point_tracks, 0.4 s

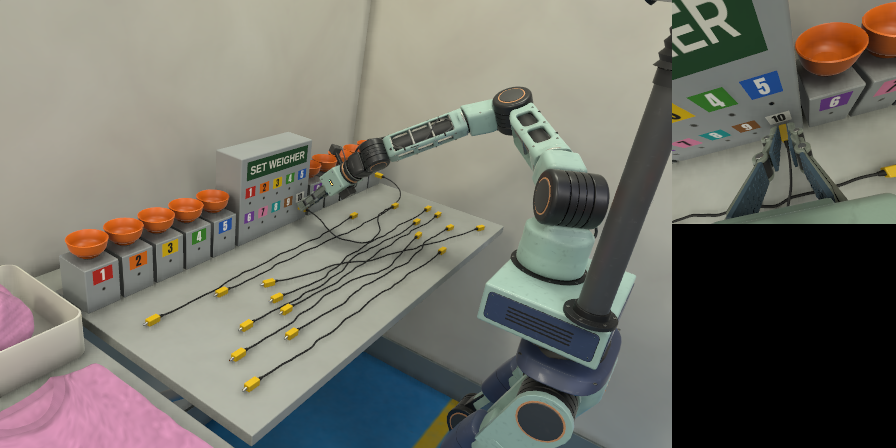R -83 -59 1594, -64 41 64, 58 -28 76, 13. Camera 1518, 11 -90 -42
0: (332.9, 183.1, 1.516)
1: (302.2, 203.9, 1.581)
2: (309.3, 201.0, 1.606)

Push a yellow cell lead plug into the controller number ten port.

0: (332.5, 183.1, 1.518)
1: (300.0, 204.2, 1.577)
2: (310.3, 200.1, 1.613)
